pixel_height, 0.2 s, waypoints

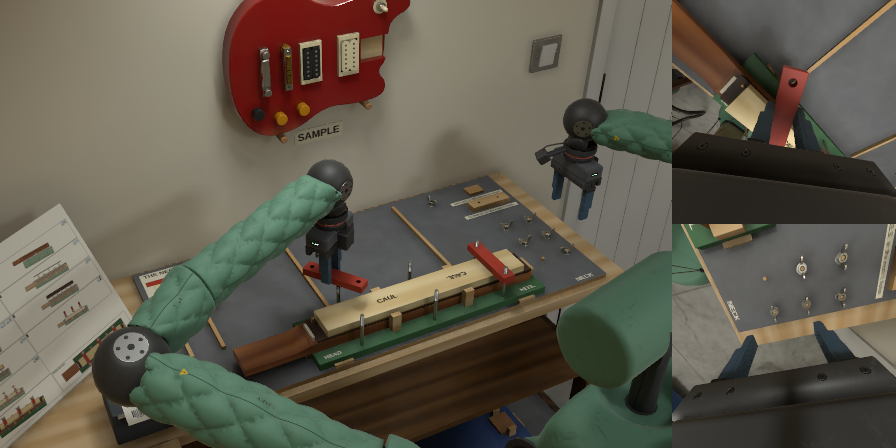R 506 1018 1529, 0 100 0, -44 0 90, 80. L -21 1018 1292, 0 100 0, 47 0 88, 27. Base. Camera 1150, -1 57 82, 100 1 0

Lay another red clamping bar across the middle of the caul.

R569203132 L362268132500526500473 B500500500
